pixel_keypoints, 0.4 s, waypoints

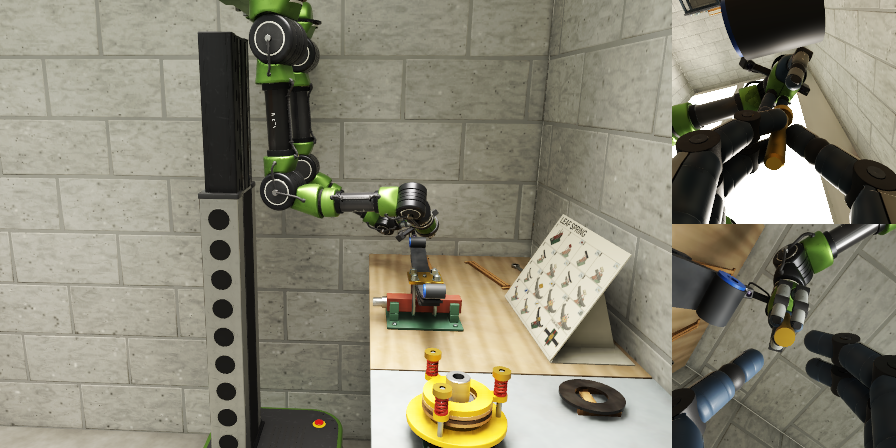R 236 -11 1571, 1 -4 100, -64 -77 -3, 30, tips 0 -24 146, 12 23 146, -12 23 147. L 239 -17 1656, -3 6 -100, 95 -30 -5, 0, tips 0 9 144, 12 -7 146, -12 -7 146. Base. Camera 1435, 1 -97 -23

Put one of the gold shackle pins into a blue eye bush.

R586496529583501527574485526t500500499i500500500m500500500 L572488500579489500573492500t500494497i500504499m500504498 B500500500
